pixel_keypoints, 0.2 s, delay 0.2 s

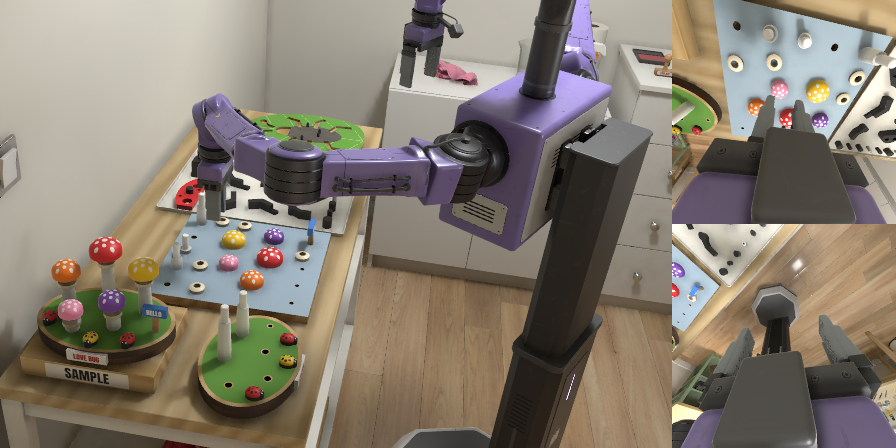R 190 -341 1789, -8 85 52, 61 -37 70, 94. L -248 -28 1607, -7 85 52, 14 -50 85, 27. Camera 983, 8 -85 -52

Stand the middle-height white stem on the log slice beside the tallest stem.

R588202500567287500594270500 L370377565373443562367457564
